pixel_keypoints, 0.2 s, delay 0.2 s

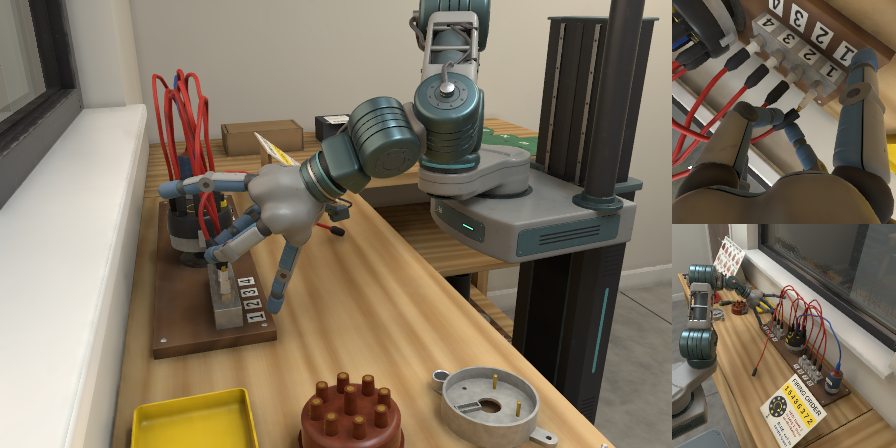R -151 30 751, -79 49 37, -14 44 -89, 9, tips 0 -13 156, 109 0 150, 0 15 157, -98 0 156. Base. Camera 1283, -2 -93 -36

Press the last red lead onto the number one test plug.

R454475506388539500384550511t500513493i501500500m500480488r500500500 B500500500
